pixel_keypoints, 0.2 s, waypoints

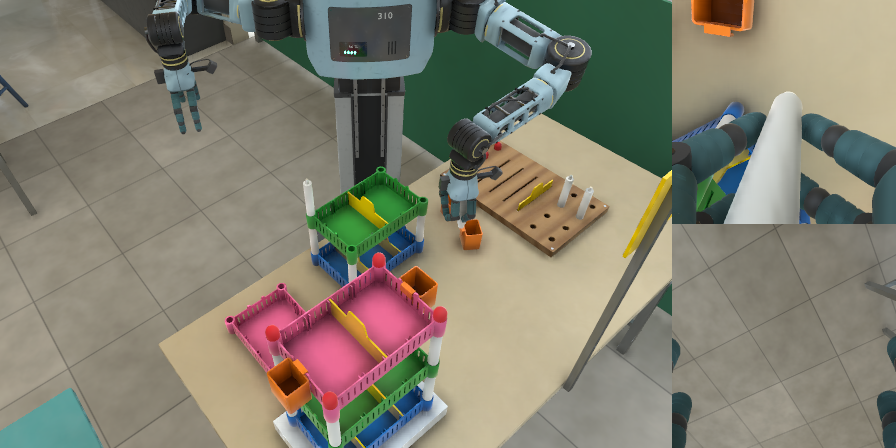R -363 -280 1394, 5 68 74, 19 72 -67, 112, tips 19 -66 131, 19 66 131, -19 66 131, -19 -66 131. L 277 -23 1308, 2 67 74, 19 72 -66, 14, tips 18 15 130, 19 -16 131, -19 -6 127, -19 6 127. Base. Camera 1144, -5 -68 -74

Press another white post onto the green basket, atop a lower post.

R342268500354309500355355500m500500500r500500500 L592429479586492484587482478t500490496i500517493m500506497r500493497
